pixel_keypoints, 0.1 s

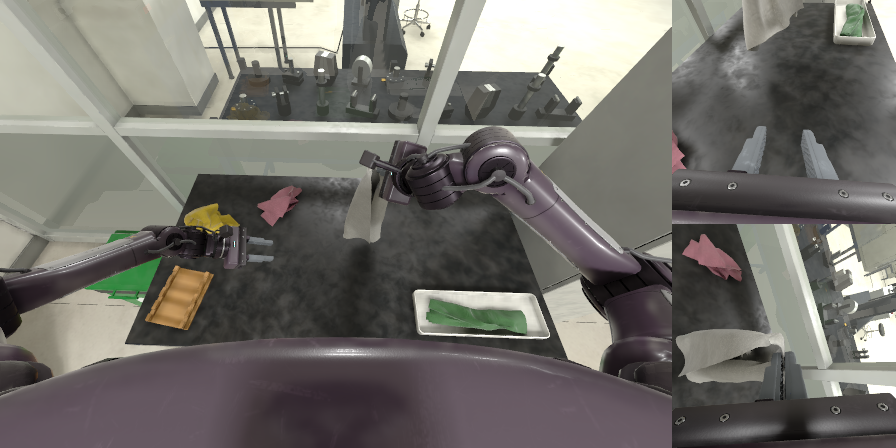R 106 -126 570, -19 -30 93, 25 -93 -26, 2. L -204 81 764, 81 15 57, 13 90 -41, 39. Base. Head 0 58. Camera 1623, 0 -53 -85

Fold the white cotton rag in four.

R566425516546416511548405511 L391533500 B500500500
